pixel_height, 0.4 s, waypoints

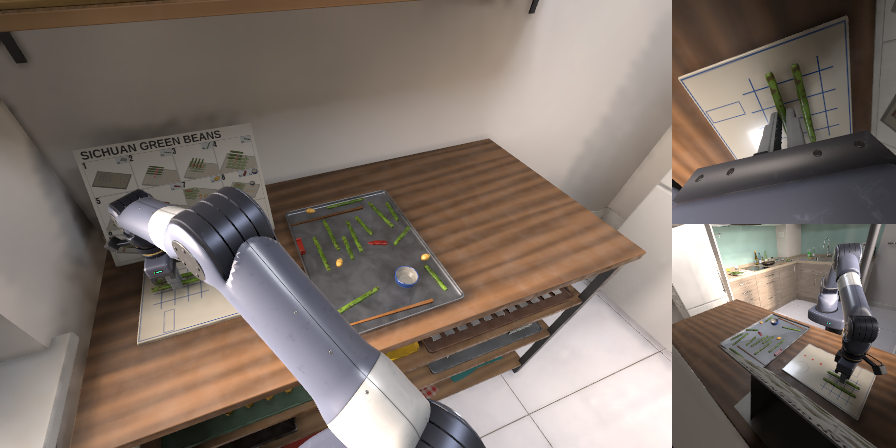R -379 635 457, 1 100 0, -32 0 95, 10. Base. Camera 674, 0 70 72, 100 0 0

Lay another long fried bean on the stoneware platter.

R177283027500500500498 B500500500
